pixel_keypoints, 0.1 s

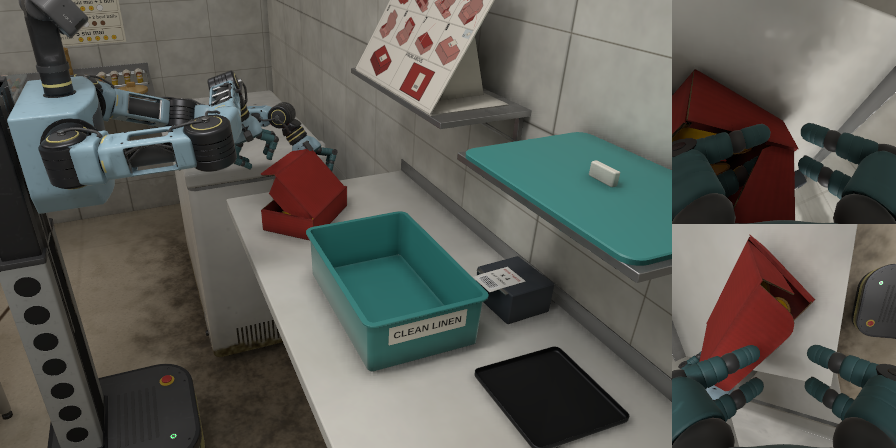R -203 -162 1494, 31 78 55, -89 43 -12, 41, tips 19 -29 113, 19 28 113, -19 28 113, -19 -28 113. L -30 -136 1655, 57 80 19, 77 -60 21, 25, tips 18 22 109, 19 -19 106, -19 -23 110, -19 22 109. Base. Camera 1602, -1 -87 -48

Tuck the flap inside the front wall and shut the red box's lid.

R405349500433402500414414500t500500500i500500499m500500500r500500500 L465405495496446497481463496t500501500i500498503m500501500r500500500 B500500500
